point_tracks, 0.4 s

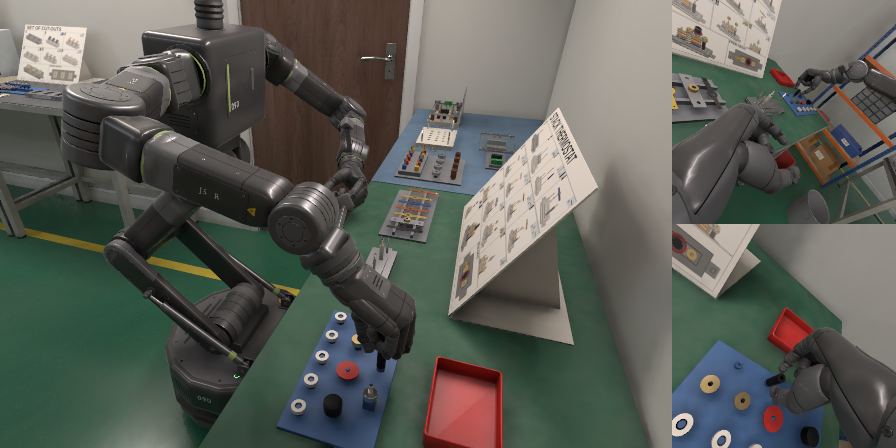R 64 171 589, -1 87 50, 95 16 -27, 11, tips 15 29 125, 15 65 126, 6 44 74, -10 40 66, -21 39 59. L -12 -58 947, -67 53 -52, -73 -35 59, 19, tips 15 -23 125, 15 -71 125, 6 -44 74, -10 -40 66, -21 -39 60. Base. Camera 491, 1 -87 -50
0: (387.5, 276.9, 0.530)
1: (370.6, 343.9, 0.593)
2: (392.3, 349.2, 0.585)
3: (0.015, 0.029, 0.125)
4: (0.015, 0.065, 0.126)
5: (0.006, 0.044, 0.074)
6: (-0.010, 0.040, 0.066)
7: (-0.021, 0.039, 0.059)
10: (363.6, 172.0, 1.009)
11: (323.1, 194.4, 0.958)
12: (335.9, 200.0, 0.935)
13: (0.015, -0.023, 0.125)
14: (0.015, -0.071, 0.125)
15: (0.006, -0.044, 0.074)
16: (-0.010, -0.040, 0.066)
17: (-0.021, -0.039, 0.060)
base: (0.000, 0.000, 0.000)

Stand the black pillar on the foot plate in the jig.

0: (388.1, 278.6, 0.531)
1: (374.9, 346.2, 0.593)
2: (389.0, 349.6, 0.588)
3: (0.015, 0.037, 0.125)
4: (0.016, 0.055, 0.126)
10: (363.6, 172.1, 1.009)
11: (323.0, 194.5, 0.958)
12: (336.0, 200.1, 0.935)
14: (0.014, -0.071, 0.125)
15: (0.006, -0.044, 0.075)
16: (-0.010, -0.041, 0.066)
